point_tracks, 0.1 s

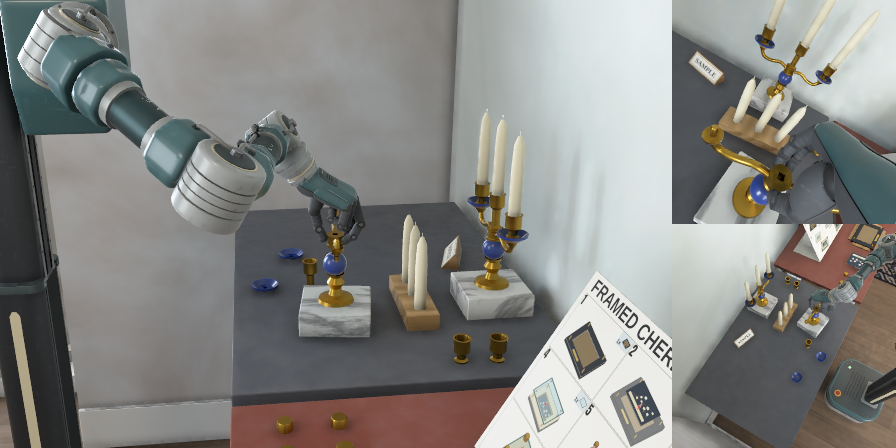R 0 20 1392, 1 88 47, 100 -1 1, 24, tips 15 25 124, 24 64 126, 6 64 125, -10 43 56, -22 42 51. Base. Camera 671, -1 -94 -34
0: (334.5, 173.2, 1.335)
1: (322.7, 233.9, 1.391)
2: (347.0, 233.7, 1.392)
3: (0.015, 0.025, 0.124)
4: (0.024, 0.064, 0.126)
5: (0.006, 0.064, 0.125)
6: (-0.010, 0.043, 0.056)
7: (-0.022, 0.042, 0.051)
base: (0.000, 0.000, 0.000)

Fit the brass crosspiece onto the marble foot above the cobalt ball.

0: (334.1, 178.4, 1.339)
1: (326.4, 238.7, 1.395)
2: (342.5, 238.6, 1.395)
3: (0.017, 0.039, 0.121)
4: (0.022, 0.056, 0.123)
5: (0.006, 0.058, 0.123)
7: (-0.021, 0.041, 0.051)
